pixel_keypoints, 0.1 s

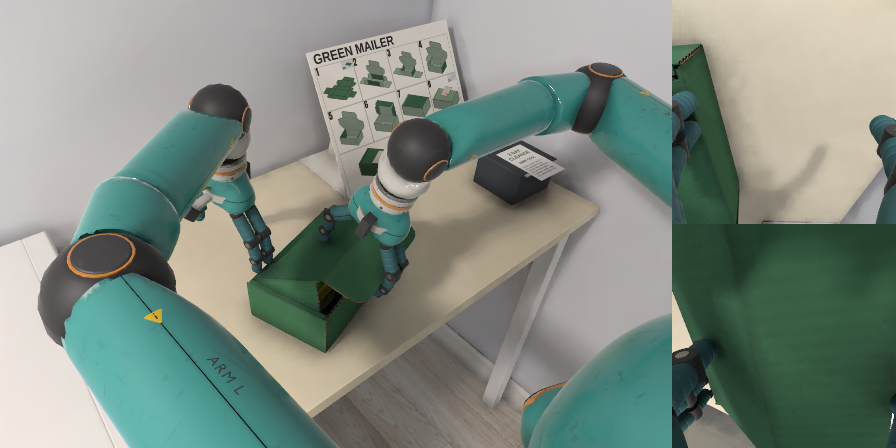R 26 52 743, -29 59 76, 74 64 -21, 99, tips 0 -57 146, 12 57 147, -12 60 146. L -166 20 774, -11 65 75, -78 -52 34, 124, tips 0 72 146, 12 -68 147, -12 -69 147. Base. Camera 617, 2 -77 -64

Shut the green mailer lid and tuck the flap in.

R528462514482513512535574503t500500500i500496501m500493501 L392444506363486506429561507t500501500i500495499m500499500 B500500500
